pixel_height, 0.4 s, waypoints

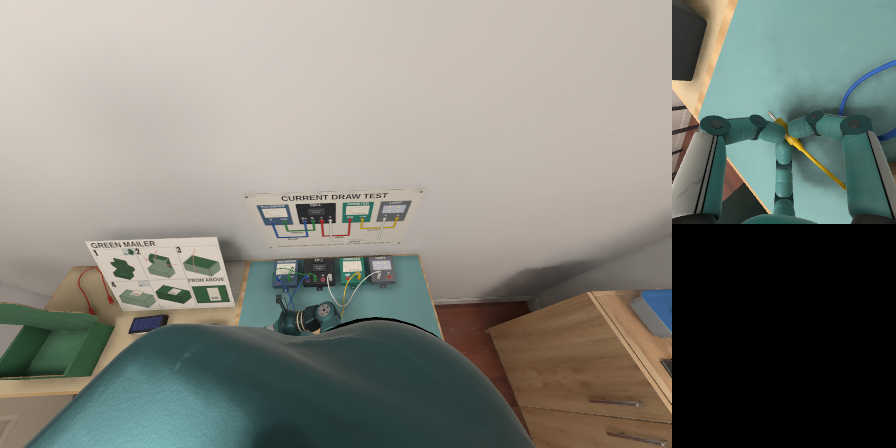R -205 868 149, -53 85 -6, 84 53 9, 7, tips 0 -8 133, 12 7 137, -12 7 136. Base. Head 31 54. Camera 886, 0 81 58, 100 0 0

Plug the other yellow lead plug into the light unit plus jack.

R276331033500500500493t500504499i486492490m513493491 B500500500 E500500
